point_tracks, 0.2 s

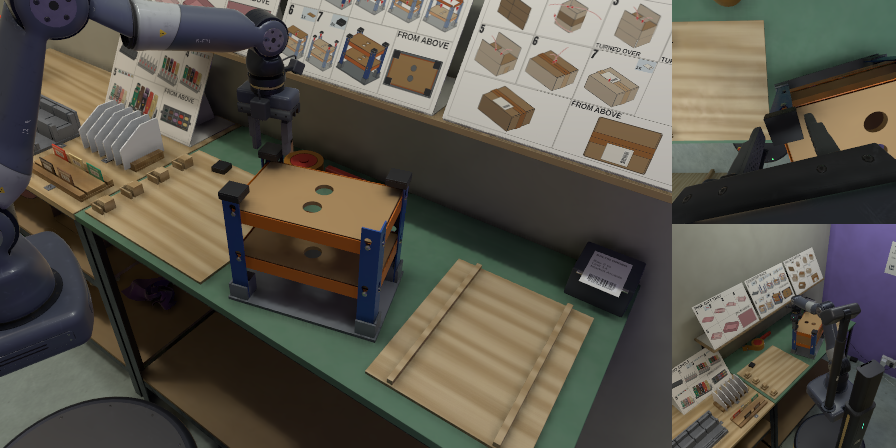R -129 -159 1078, -1 78 63, 94 23 -26, 54. Base. Camera 817, 2 -79 -62
0: (266.7, 87.8, 1.003)
1: (253.9, 140.3, 1.088)
2: (287.5, 147.3, 1.068)
base: (0.000, 0.000, 0.000)

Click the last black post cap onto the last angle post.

0: (263.6, 72.9, 0.994)
1: (251.1, 127.1, 1.079)
2: (284.9, 133.8, 1.059)
